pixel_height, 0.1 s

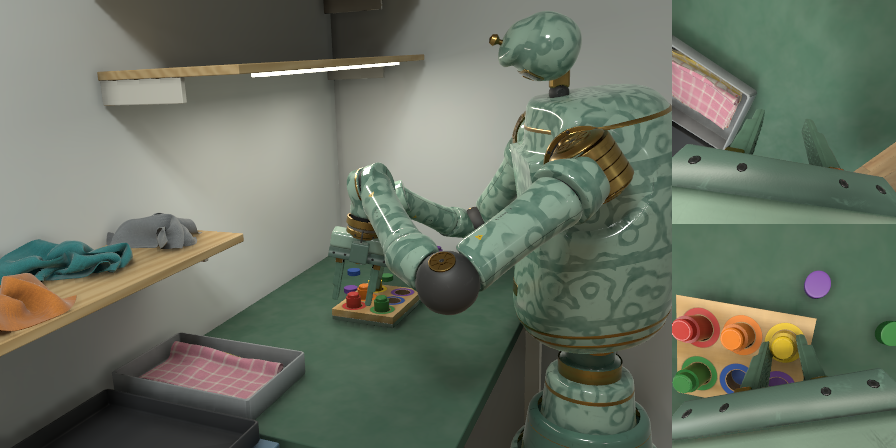R 71 529 1553, -25 97 2, 10 1 100, 33. L 9 428 1180, -21 98 2, 97 21 -12, 51. Base. Camera 579, -1 24 97, 100 5 0

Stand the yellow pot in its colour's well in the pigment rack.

R375280048500500500515 L351294151 B500500500
